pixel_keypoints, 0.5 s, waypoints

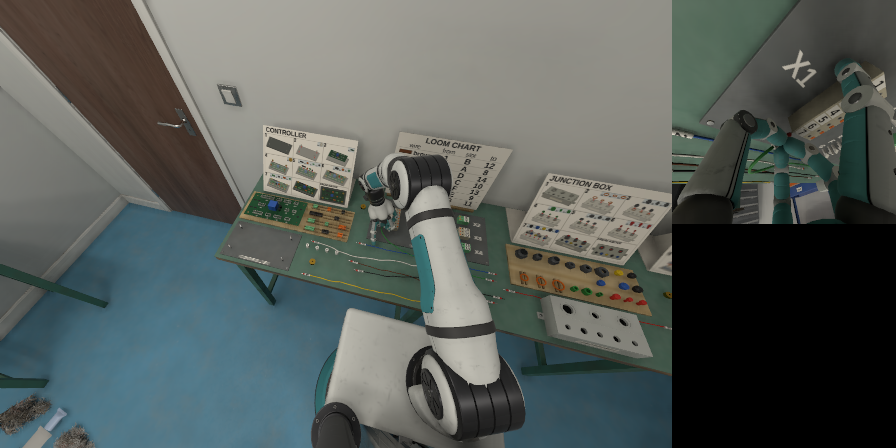R 216 13 1039, 36 67 65, 84 6 -53, 2, tips 0 -9 133, 90 -29 145, 4 6 132, -9 6 132, -89 -29 145. Base. Camera 1760, 0 -55 -83

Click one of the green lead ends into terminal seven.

R542470498549499497551498503t500508493i500499500m496495495r507495495l500500500 B500500500
